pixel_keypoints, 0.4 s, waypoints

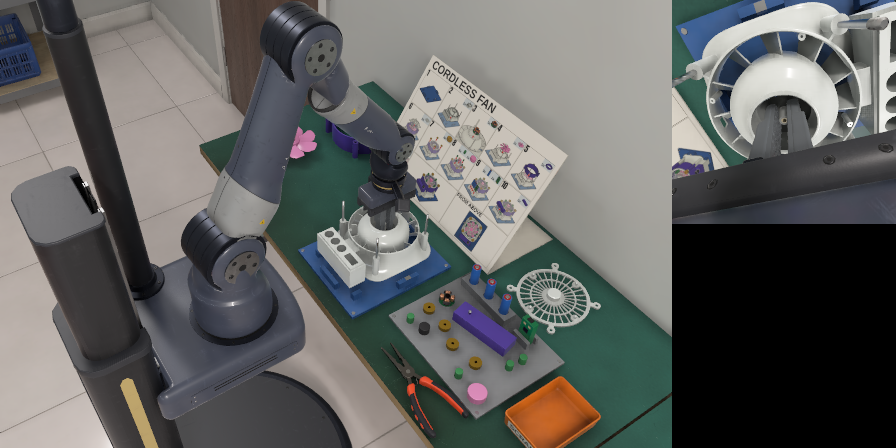R 100 3 1445, -1 69 72, -84 39 -38, 10. Base. Camera 1128, 1 -70 -72

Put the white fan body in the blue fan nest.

R549451510550510508542515511 B500500500
